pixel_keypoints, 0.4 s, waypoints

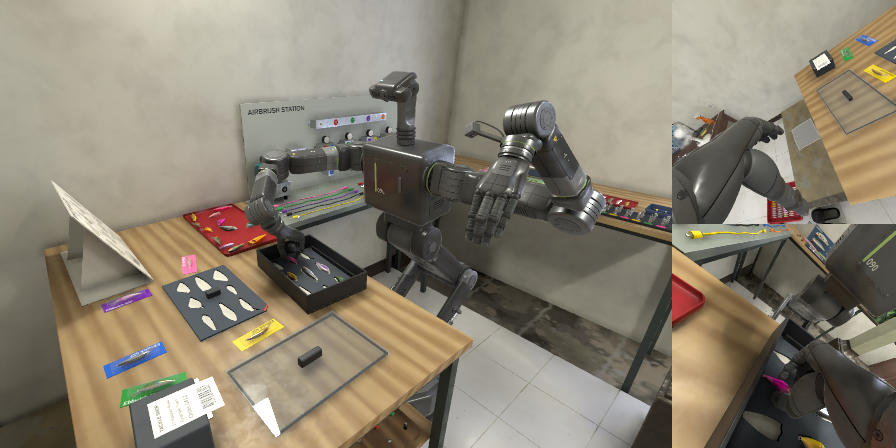R -152 111 1222, -1 91 40, 81 -23 54, 10, tips 15 29 125, 15 64 126, 6 43 71, -10 41 64, -22 40 57. L 294 6 715, 0 91 41, 66 -31 69, 96, tips 15 12 123, 21 -106 124, 4 -106 125, -13 -107 122, -28 -104 102. Base. Camera 625, 0 -91 -41

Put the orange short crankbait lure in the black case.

R448472488445525486454520490t500501500i500500500m500500503r500499502l500500502 L657415500 B500500500
